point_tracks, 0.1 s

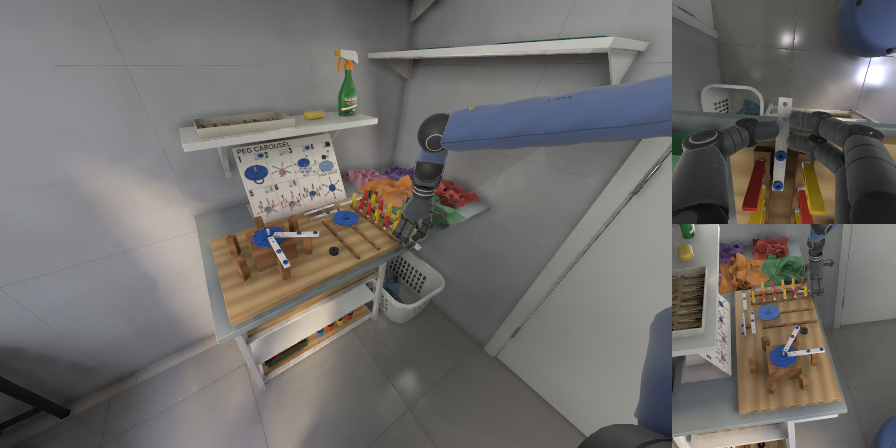R 257 59 761, 1 82 58, -85 31 -43, 9, tips 0 -17 159, 15 14 161, -15 14 161. Base. Head -10 35. Camera 515, 0 -82 -58
0: (417.7, 210.4, 0.692)
1: (413.6, 239.0, 0.767)
2: (407.5, 241.9, 0.754)
3: (0.000, -0.017, 0.159)
4: (0.015, 0.014, 0.161)
5: (-0.015, 0.014, 0.161)
base: (0.000, 0.000, 0.000)
head: (-0.171, 0.610)

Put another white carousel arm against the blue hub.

0: (417.6, 210.4, 0.692)
1: (412.6, 239.4, 0.765)
2: (408.4, 241.4, 0.756)
3: (0.000, -0.015, 0.157)
4: (0.015, 0.014, 0.160)
5: (-0.015, 0.012, 0.159)
head: (-0.169, 0.611)
